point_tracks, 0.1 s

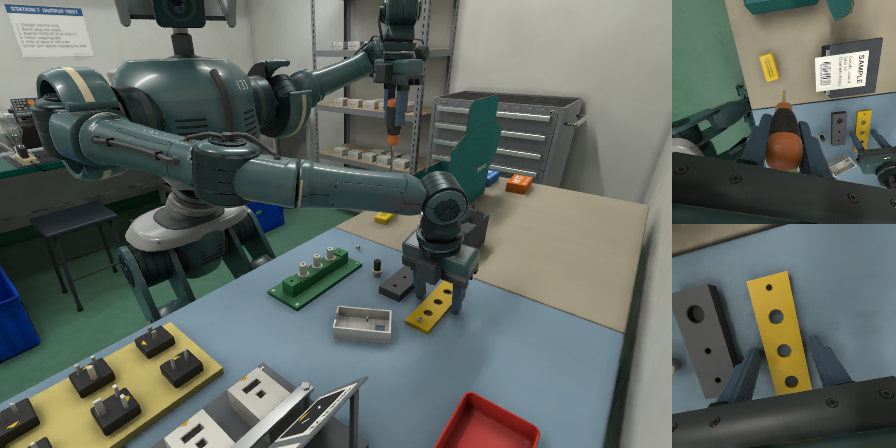R 179 132 639, 15 81 57, 77 28 -58, 56. L 129 -232 806, 0 90 43, 49 37 -79, 29. Base. Camera 413, -1 -90 -43
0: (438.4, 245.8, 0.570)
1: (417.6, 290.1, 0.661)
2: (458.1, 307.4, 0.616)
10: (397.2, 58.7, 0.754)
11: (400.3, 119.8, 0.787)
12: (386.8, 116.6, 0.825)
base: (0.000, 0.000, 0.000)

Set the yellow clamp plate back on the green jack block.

0: (438.4, 245.8, 0.570)
1: (427.7, 294.4, 0.649)
2: (446.9, 302.6, 0.628)
10: (397.1, 58.5, 0.754)
11: (396.1, 118.7, 0.798)
12: (390.6, 117.4, 0.813)
